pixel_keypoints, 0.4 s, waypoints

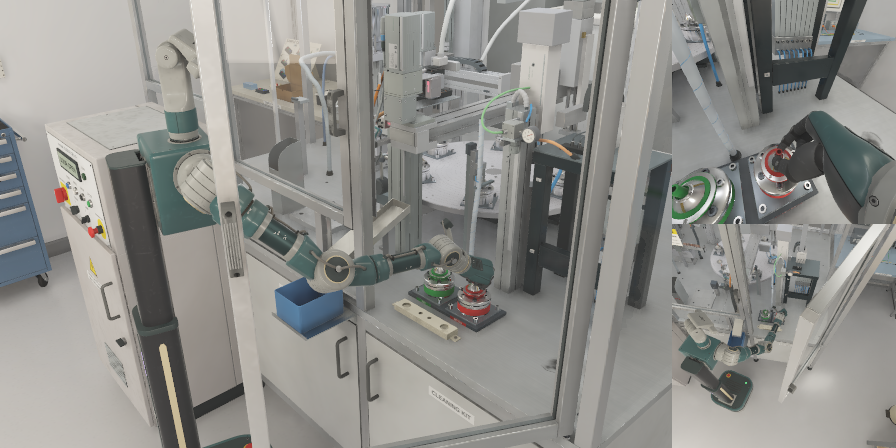R 395 158 1762, 7 53 84, 100 -4 -6, 2, tips 17 35 124, 17 58 125, 6 45 62, -10 43 56, -22 41 51. Base. Camera 1034, -5 -90 -43

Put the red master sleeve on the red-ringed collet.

R643551500632582501643581500t499488500i499510500m500499504r500499504l500500502 B500500500
